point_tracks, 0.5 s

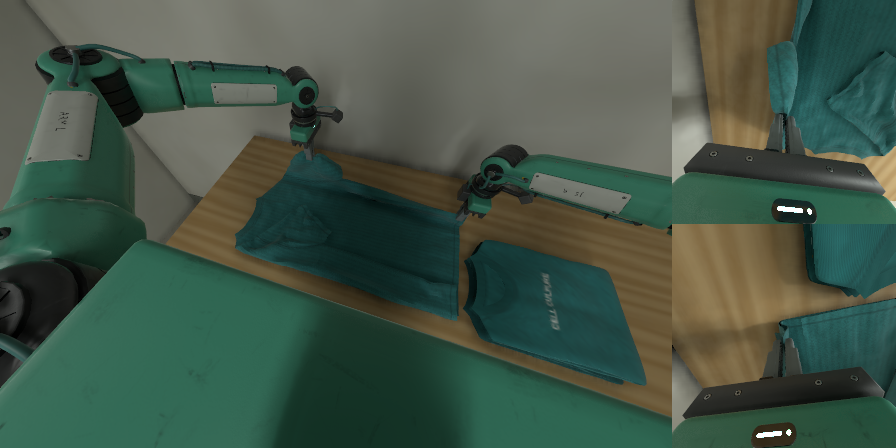R 382 -26 687, 1 52 85, -32 81 -49, 6. L -83 -223 720, 1 51 86, -32 81 -48, 5. Base. Head 18 57. Camera 631, 0 -54 -84
0: (481.3, 189.0, 0.584)
1: (459.9, 211.2, 0.693)
2: (459.5, 217.8, 0.680)
10: (304.3, 119.9, 0.618)
11: (307.8, 156.4, 0.714)
12: (310.7, 151.2, 0.726)
base: (0.000, 0.000, 0.000)
head: (0.319, 0.996)

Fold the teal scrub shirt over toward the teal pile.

0: (483.8, 192.3, 0.564)
1: (461.6, 213.1, 0.675)
2: (461.0, 220.5, 0.662)
10: (297.3, 118.3, 0.569)
11: (302.3, 157.0, 0.668)
12: (305.7, 150.9, 0.680)
